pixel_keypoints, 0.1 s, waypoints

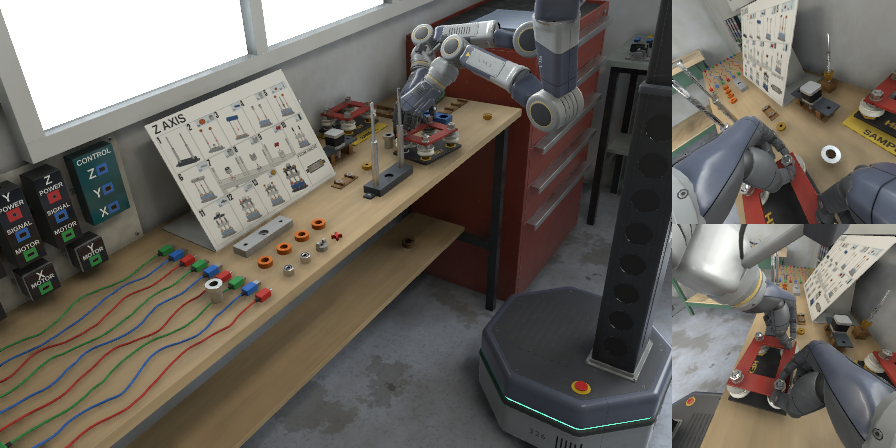R 253 -295 1653, 39 92 6, -79 37 -49, 8, tips 15 30 124, 15 63 125, 7 43 72, -10 40 64, -22 40 58. L 181 -254 1593, -10 69 71, 82 -34 45, 7, tips 15 -31 125, 15 -62 126, 7 -44 73, -10 -40 64, -21 -39 58. Base. Camera 698, -8 -85 -51

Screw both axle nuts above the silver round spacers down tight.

R573279500593338498587341501t500503500i500497500m500500503r500500502l500500502 L575299500569354499564357501t500498500i500505500m500500501r500500502l501500502 B500500500
